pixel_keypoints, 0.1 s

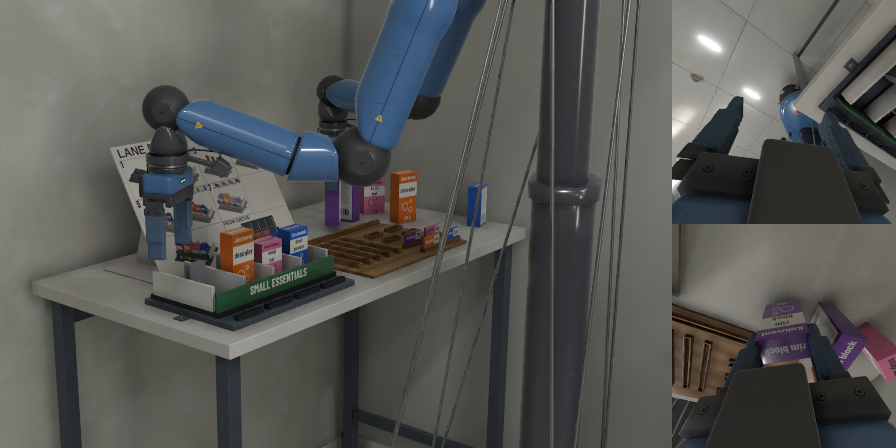R -8 -99 2542, 0 97 25, 9 -25 96, 55. L -272 33 1727, -1 97 25, 26 -24 94, 94. Base. Camera 640, 0 -97 -25

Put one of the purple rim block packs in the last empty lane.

R495350495493428497495420493 L332422500
